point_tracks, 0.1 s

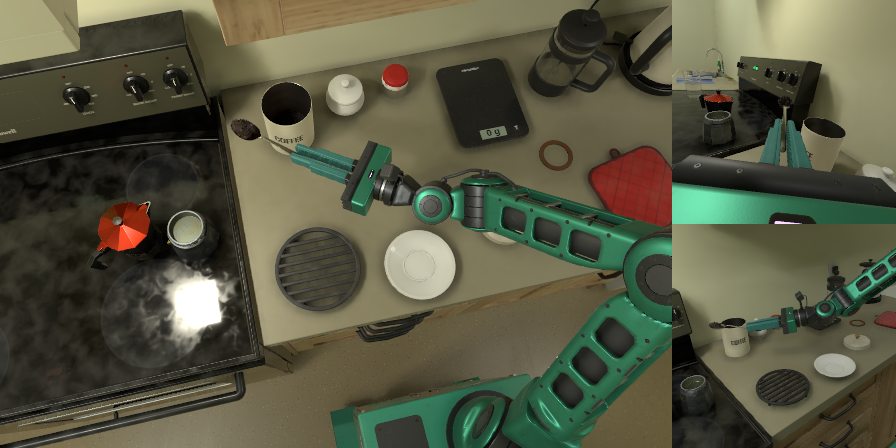R -70 -134 958, -90 -35 25, 42 -86 30, 10. Camera 1023, 0 -32 -95
0: (355.5, 173.7, 0.927)
1: (295.7, 160.1, 0.953)
2: (302.5, 147.4, 0.962)

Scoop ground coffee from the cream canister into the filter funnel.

0: (342.4, 187.4, 0.920)
1: (282.0, 175.5, 0.945)
2: (285.9, 166.6, 0.951)
